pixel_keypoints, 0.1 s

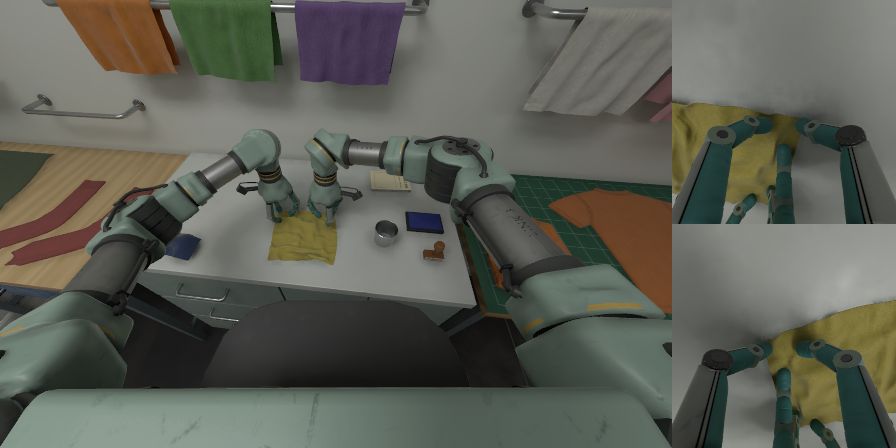R -30 -25 706, -2 61 79, -72 54 -43, 32, tips 0 -24 146, 21 12 146, -21 12 146. L -169 -34 712, 2 62 79, -61 -61 50, 31, tips 0 23 146, 20 -12 146, -20 -12 147. Base. Head 0 52. Camera 974, 0 -62 -79

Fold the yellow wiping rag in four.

R489446505494482501484493506t500505500i496498500m504498500 L437441505444478500449490507t500496500i496502500m505503500 B500500500
